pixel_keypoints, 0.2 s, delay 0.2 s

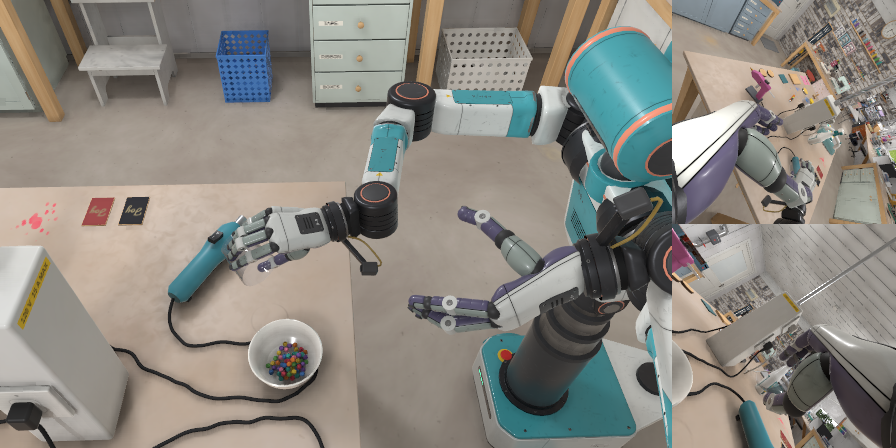R -137 63 829, -78 46 41, -53 -16 -83, 52, tips 16 12 123, 21 79 123, 4 78 123, -12 77 119, -28 73 108. L 117 39 563, -76 -36 54, 52 -83 19, 93, tips 15 10 122, 21 -103 119, 4 -105 123, -13 -106 119, -28 -101 98. Camera 1673, 0 -66 -75

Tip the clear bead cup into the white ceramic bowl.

R449441548416519528389504556t501525495i500485499m500492498r500498500 L715626500
